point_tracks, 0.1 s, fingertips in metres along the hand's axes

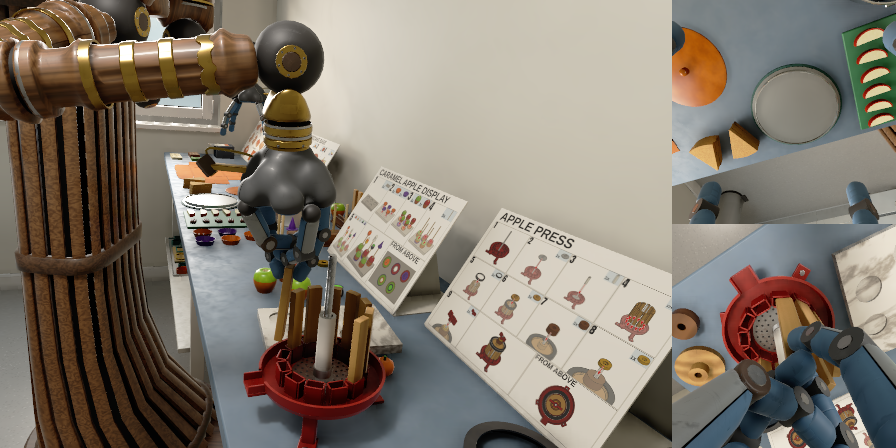R -69 66 657, -5 91 40, 81 -20 55, 0, tips 0 34 121, 18 0 181, -1 19 182, 18 0 148. L -335 -354 1795, -9 96 28, 72 25 -65, 195, tips 0 110 179, 110 0 179, 0 -110 179, -110 0 179. Base. Camera 479, 9 -96 -28
0: (286.5, 189.7, 0.609)
1: (279.5, 272.3, 0.652)
2: (291.9, 268.7, 0.663)
3 thumb: (0.000, 0.034, 0.121)
4 index: (0.018, 0.000, 0.181)
5 middle: (-0.001, 0.019, 0.182)
6 ring: (0.018, 0.000, 0.148)
10: (248.3, 97.9, 1.761)
11: (264.7, 134.0, 1.725)
12: (231.0, 126.8, 1.865)
13 thumb: (0.000, 0.110, 0.179)
14 index: (0.110, 0.000, 0.179)
15 middle: (0.000, -0.110, 0.179)
16 ring: (-0.110, 0.000, 0.179)
base: (0.000, 0.000, 0.000)

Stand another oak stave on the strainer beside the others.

0: (285.1, 200.5, 0.614)
1: (278.4, 282.1, 0.656)
2: (290.8, 278.3, 0.667)
4 index: (0.011, 0.004, 0.178)
5 middle: (0.005, 0.011, 0.178)
6 ring: (0.018, 0.000, 0.146)
10: (248.3, 98.0, 1.762)
11: (264.7, 134.0, 1.725)
12: (230.9, 126.9, 1.865)
